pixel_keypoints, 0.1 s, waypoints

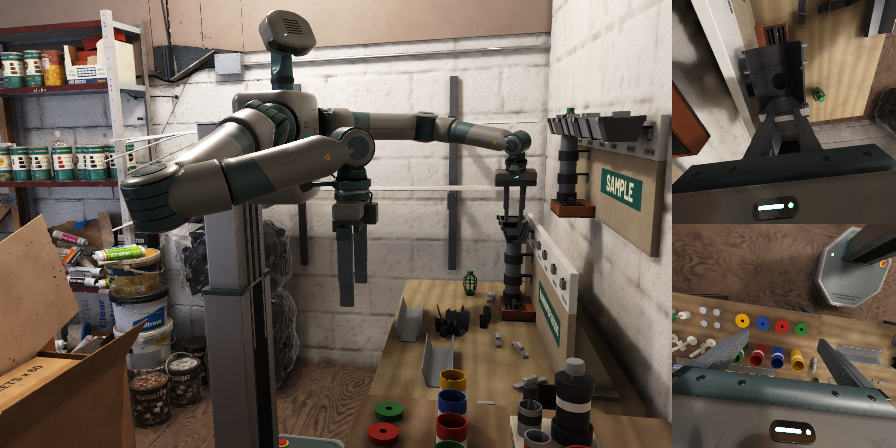R 34 118 994, 3 98 19, 22 -19 96, 128. L 602 -23 1816, 8 92 39, -97 -1 23, 35. Base. Camera 640, -3 -98 -18

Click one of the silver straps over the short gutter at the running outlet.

R517499501510612500525576500 L677439501665488501685489499 B501500500
